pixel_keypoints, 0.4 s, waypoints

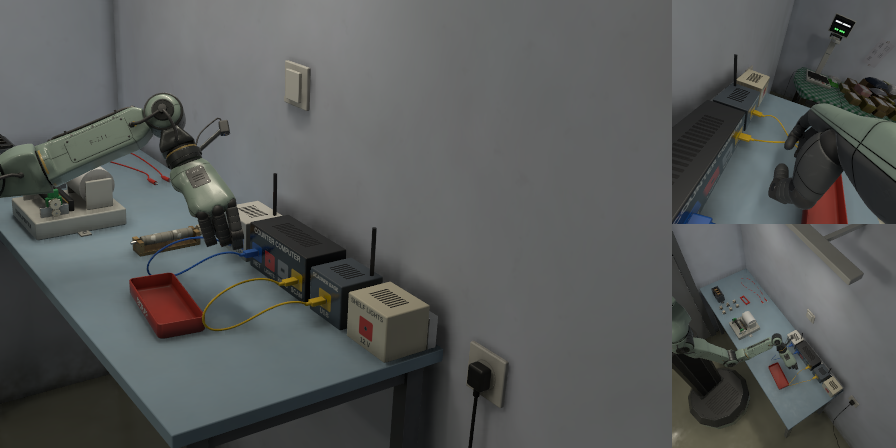R -191 37 1648, 22 86 46, 42 35 -84, 15, tips 22 32 129, 23 80 131, 8 52 90, -14 48 79. Base. Camera 747, 4 -93 -36

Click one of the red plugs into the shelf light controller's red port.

R377442500392523501399535498t500500500i500500500m500500500r500501500 B429500499
